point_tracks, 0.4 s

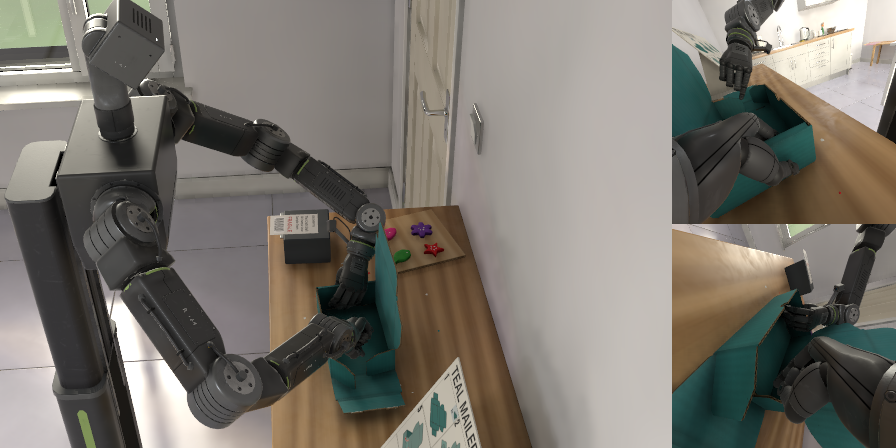R 54 263 1868, 50 64 58, -9 -64 77, 0, tips 18 38 67, 15 41 105, 5 36 62, -9 34 55, -19 33 50. L -6 174 2045, -44 77 46, -6 -53 84, 3, tips 14 -28 105, 17 -44 104, 3 -44 103, -11 -42 102, -23 -43 91. Base. Camera 1397, -2 -80 -60
0: (331.4, 317.8, 1.798)
1: (361.7, 355.3, 1.860)
2: (360.7, 348.0, 1.875)
3: (0.018, 0.038, 0.067)
4: (0.015, 0.041, 0.105)
5: (0.005, 0.036, 0.062)
6: (-0.009, 0.034, 0.055)
7: (-0.019, 0.033, 0.050)
10: (356.9, 260.3, 1.990)
11: (332.1, 297.5, 2.054)
12: (332.7, 303.8, 2.035)
13: (0.014, -0.028, 0.105)
14: (0.017, -0.044, 0.104)
15: (0.003, -0.044, 0.103)
16: (-0.011, -0.042, 0.102)
17: (-0.023, -0.043, 0.091)
base: (0.000, 0.000, 0.000)

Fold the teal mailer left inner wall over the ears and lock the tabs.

0: (323.6, 289.9, 1.816)
1: (348.2, 330.7, 1.881)
2: (349.6, 323.1, 1.895)
3: (0.017, 0.037, 0.067)
4: (0.015, 0.040, 0.105)
7: (-0.019, 0.033, 0.051)
10: (359.4, 266.2, 2.002)
11: (330.3, 301.8, 2.061)
12: (330.9, 307.3, 2.044)
13: (0.018, -0.067, 0.081)
14: (0.016, -0.026, 0.095)
15: (0.004, -0.038, 0.100)
16: (-0.010, -0.037, 0.100)
